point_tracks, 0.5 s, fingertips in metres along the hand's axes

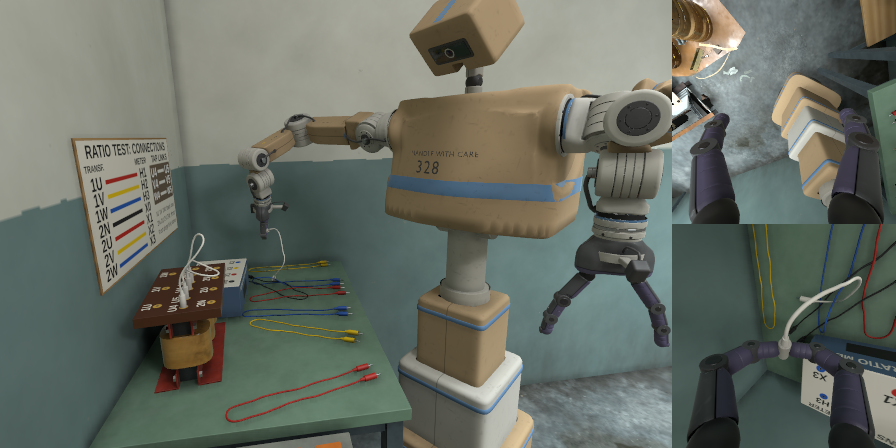R -255 35 1324, -6 74 66, 6 67 -74, 6, tips 0 -11 129, 0 11 129. L 399 161 550, 3 97 24, -96 -4 28, 126, tips 0 75 146, 0 -74 147. Base. Camera 531, -3 -97 -23
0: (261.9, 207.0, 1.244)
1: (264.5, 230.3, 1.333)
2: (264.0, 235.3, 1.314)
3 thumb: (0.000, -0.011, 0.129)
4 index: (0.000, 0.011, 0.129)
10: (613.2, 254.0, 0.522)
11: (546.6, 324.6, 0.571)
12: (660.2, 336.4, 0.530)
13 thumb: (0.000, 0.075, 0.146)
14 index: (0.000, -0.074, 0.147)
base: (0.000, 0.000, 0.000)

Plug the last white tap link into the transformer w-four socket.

0: (256.0, 191.3, 1.226)
1: (263.8, 217.8, 1.309)
2: (263.9, 221.1, 1.293)
3 thumb: (0.000, 0.004, 0.118)
4 index: (0.000, -0.013, 0.112)
10: (613.0, 254.0, 0.522)
11: (546.4, 324.5, 0.571)
12: (659.9, 336.3, 0.530)
